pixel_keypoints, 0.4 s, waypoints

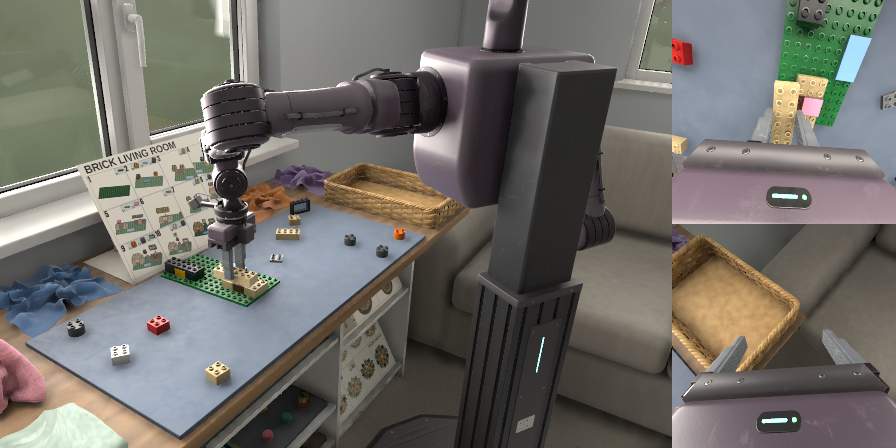R 402 -156 1668, -15 40 90, 98 -6 19, 110. L -222 100 1231, -3 91 40, 44 -35 83, 31. Base. Camera 683, 3 -91 -41

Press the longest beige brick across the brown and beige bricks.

R649388500613421500654418500 L399496515404567504399572526 B500500500
